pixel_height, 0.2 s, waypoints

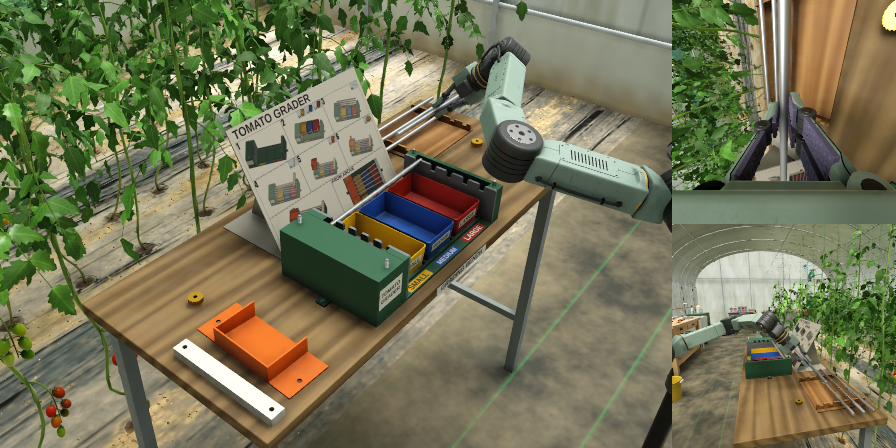R 274 820 1631, -53 74 42, 56 68 -47, 11. Base. Camera 957, 0 59 81, 100 0 0

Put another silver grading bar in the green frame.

R439115138499499500489 B500500500
